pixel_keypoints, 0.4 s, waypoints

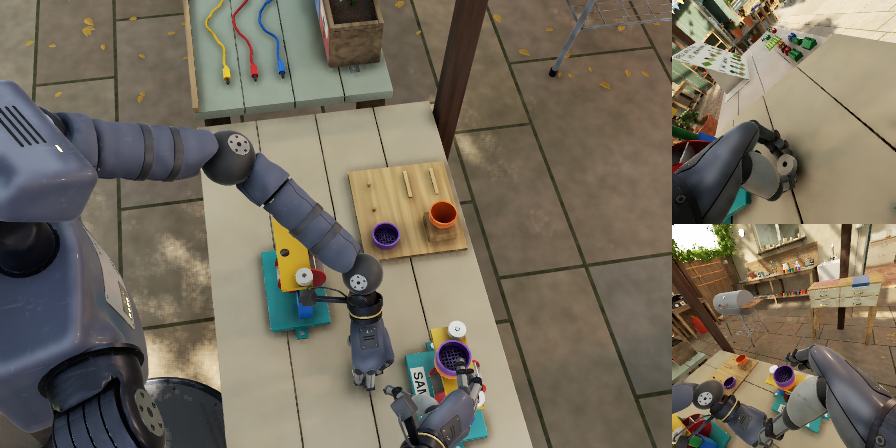R 138 235 1148, -27 -29 92, 94 -27 19, 96, tips 15 -12 123, 21 106 124, 4 106 125, -13 107 122, -28 104 102. L 46 279 1453, -2 52 86, -17 -85 51, 22, tips 15 -28 124, 23 -64 125, 6 -66 125, -10 -40 61, -21 -40 55. Base. Camera 1403, 2 -52 -86

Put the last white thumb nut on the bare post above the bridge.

R621792499554747500624713499 L530669490526695489528716493t501484495i499510497m500508497r500499497l500500498 B500500500
